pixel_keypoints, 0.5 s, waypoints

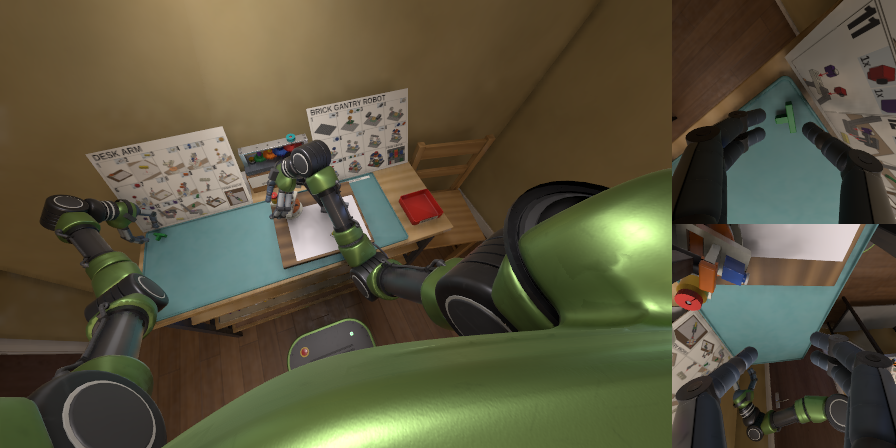R -198 -54 698, -47 69 54, 46 72 -51, 58, tips 0 -38 145, 12 37 147, -12 37 146. L -673 27 805, 0 50 87, 39 -80 46, 40, tips 0 29 145, 12 -28 147, -12 -28 146. Base. Camera 771, 0 -50 -87

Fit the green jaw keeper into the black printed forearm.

R449426500432458503441488496t500500500i500500500m500500500 L294489535324507526315522535t500494499i500505499m500505499 B500500500
